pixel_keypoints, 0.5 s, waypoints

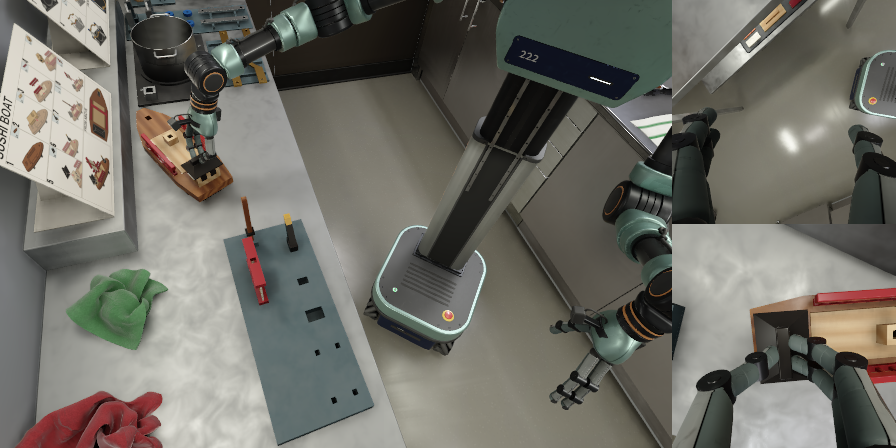R -349 -176 1038, -29 63 72, -66 -67 33, 8, tips 0 -12 145, 12 12 147, -12 12 146. L 407 249 734, -38 62 69, 32 -62 72, 126, tips 0 75 145, 12 -74 147, -12 -74 147. Base. Camera 926, 8 -56 -83

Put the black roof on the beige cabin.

R368332480370400479359383485t500486500i500515499m500514500 L777661500 B500500500
